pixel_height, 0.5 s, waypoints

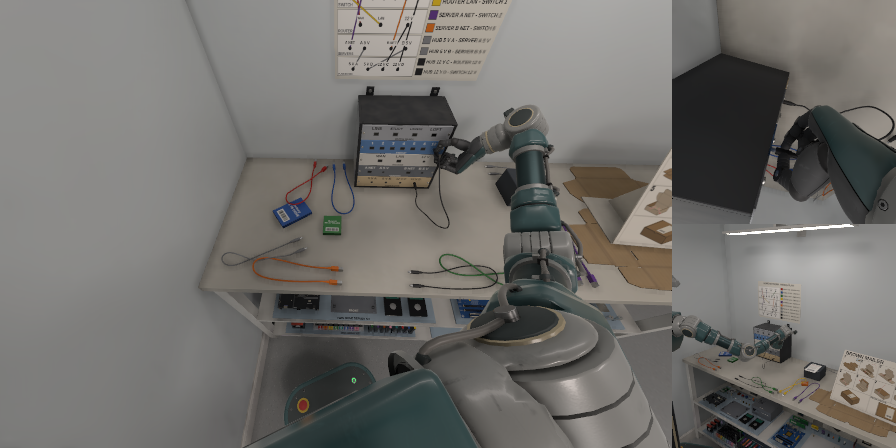R 288 460 583, -88 19 43, 15 98 -14, 0, tips 17 36 106, 19 54 108, 7 45 63, -10 43 56, -22 42 51. Base. Camera 632, 0 82 58, 100 0 0

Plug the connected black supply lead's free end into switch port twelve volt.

R431150172492502512500t505525483i506477481m500500500r500499500l500500500 B500500500
